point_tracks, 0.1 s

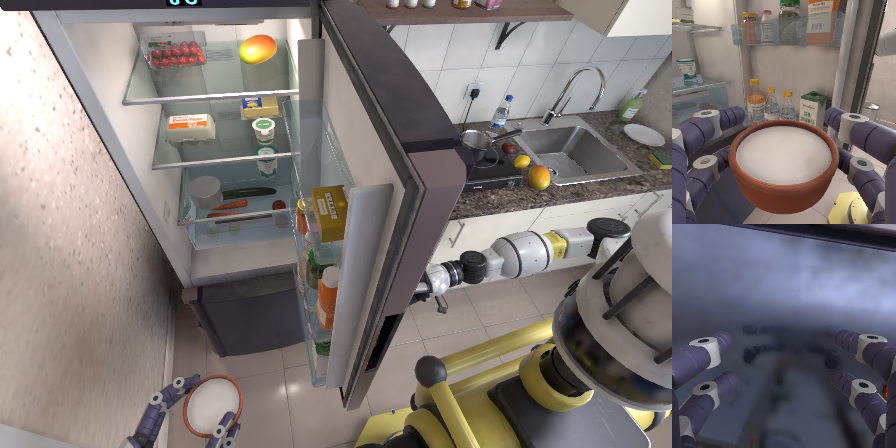R 132 230 1104, -96 25 -15, 1 -47 -88, 129, tips 29 -78 235, 29 77 235, -29 78 235, -29 -78 235. L -306 441 840, 62 -50 60, 78 51 -37, 100, tips 29 63 234, 29 -62 234, -29 -75 234, -29 75 234. Camera 1023, 6 -64 -76
0: (411.0, 284.5, 1.122)
1: (373.7, 301.4, 1.170)
2: (379.1, 287.8, 1.039)
3: (0.029, -0.078, 0.235)
4: (0.029, 0.077, 0.235)
5: (-0.029, 0.078, 0.235)
6: (-0.029, -0.078, 0.235)
10: (163.7, 448.8, 0.768)
11: (225.3, 422.4, 0.818)
12: (193.6, 387.5, 0.862)
13: (0.029, 0.063, 0.234)
14: (0.029, -0.062, 0.234)
15: (-0.029, -0.075, 0.234)
16: (-0.029, 0.075, 0.234)

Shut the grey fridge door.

0: (409.4, 284.9, 1.120)
1: (372.2, 301.7, 1.169)
2: (377.2, 288.1, 1.037)
4: (0.029, 0.078, 0.235)
10: (163.6, 448.7, 0.767)
11: (225.3, 422.3, 0.817)
12: (193.5, 387.3, 0.861)
14: (0.029, -0.063, 0.234)
15: (-0.029, -0.013, 0.222)
16: (-0.029, 0.013, 0.222)
